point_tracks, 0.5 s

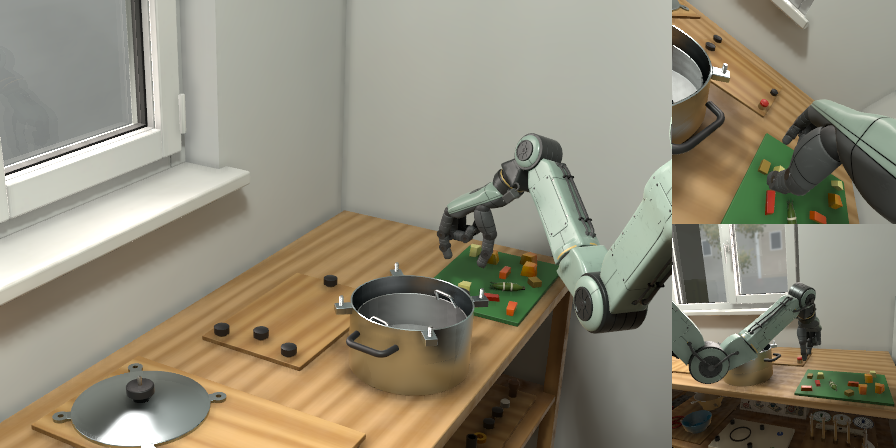R 260 63 1911, -3 93 36, -85 -21 48, 34, tips 19 19 149, 19 93 150, 8 52 89, -13 48 79. Base. Camera 1662, 2 -93 -37
0: (468.6, 198.2, 1.867)
1: (476.3, 257.2, 1.898)
2: (451.6, 251.1, 1.923)
3: (0.019, 0.019, 0.149)
4: (0.019, 0.093, 0.150)
5: (0.008, 0.052, 0.089)
6: (-0.013, 0.048, 0.079)
base: (0.000, 0.000, 0.000)

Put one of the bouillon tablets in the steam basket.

0: (470.9, 215.4, 1.899)
1: (478.8, 272.8, 1.931)
2: (454.1, 266.7, 1.956)
4: (0.020, 0.094, 0.150)
5: (0.008, 0.052, 0.090)
6: (-0.013, 0.049, 0.079)
